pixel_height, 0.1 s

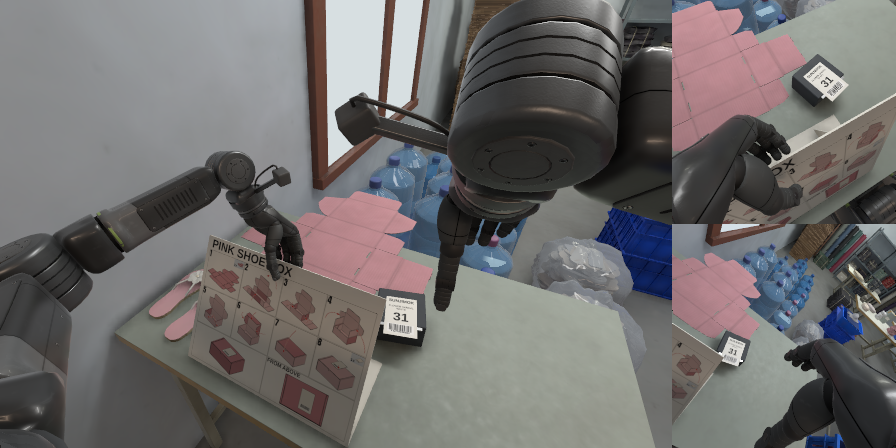R 130 237 264, 0 100 -1, 44 0 90, 96, tips 15 -12 123, 21 106 124, 4 106 125, -13 107 122, -28 104 102. L -102 444 468, 10 80 -59, -51 -47 -72, 40, tips 15 -19 124, 21 -74 126, 4 -74 125, -12 -74 122, -27 -78 109. Base. Head 26 35. Camera 697, 0 57 82, 100 0 0

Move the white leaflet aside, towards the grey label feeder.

R452261460 L284273248500500501497t500498500i500502500m500502500r500503500l500503500
